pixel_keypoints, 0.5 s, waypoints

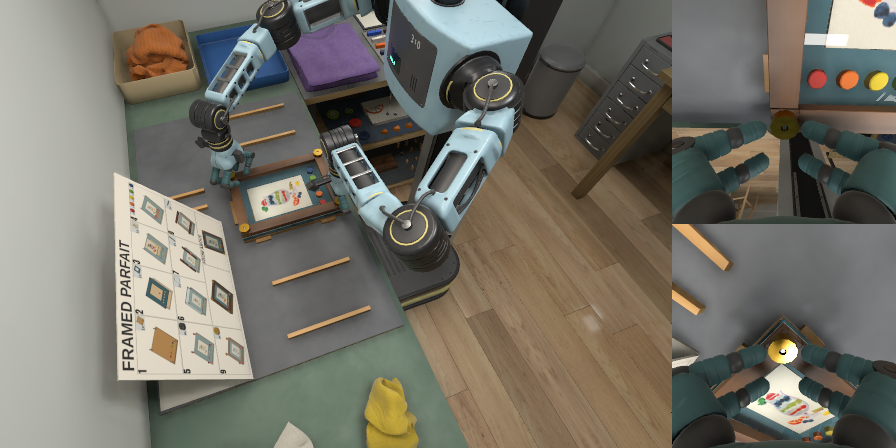R -274 -123 1039, 8 57 82, 44 -76 48, 29, tips 19 -23 109, 19 23 109, -19 22 109, -19 -22 109. L 27 -62 996, 10 51 86, -35 -79 50, 29, tips 19 23 109, 19 -23 109, -19 -22 109, -19 22 109. Base. Camera 1636, -1 -54 -84

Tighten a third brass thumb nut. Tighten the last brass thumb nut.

R388381506408432512396416511t500500500i500500500m500500500r500500500 L502419504493459495511458520t500500500i500500500m500500499r500499499 B500500500
